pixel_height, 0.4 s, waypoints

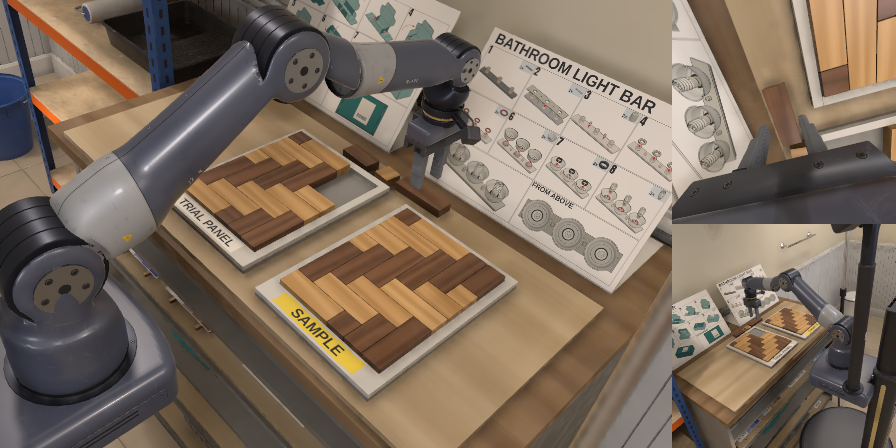R 218 673 938, -1 100 0, -73 -1 -68, 43. Base. Camera 741, 5 65 76, 100 -8 0

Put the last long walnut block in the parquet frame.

R424187041501500499500 B500500500
